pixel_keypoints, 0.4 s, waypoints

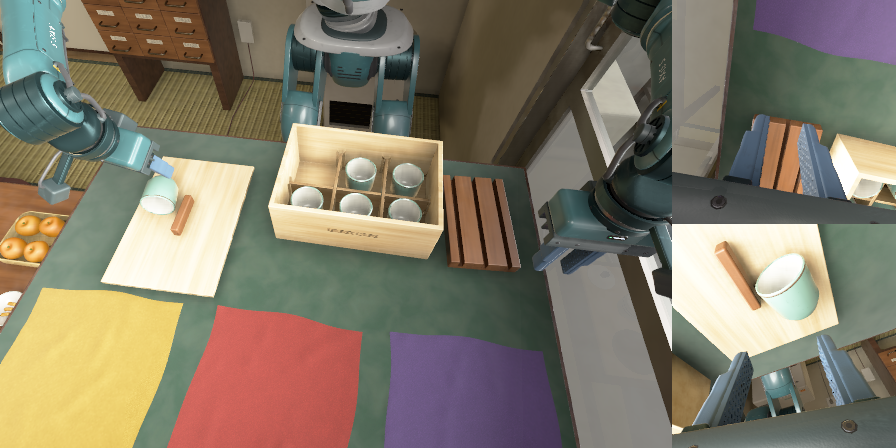R -310 -97 593, 4 13 99, -96 -28 7, 56. L 286 49 468, -2 52 85, -99 -12 5, 26. Base. Camera 1342, 2 -52 -85

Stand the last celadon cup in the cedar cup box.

R259436509333442515277442501 L780479500 B500500500
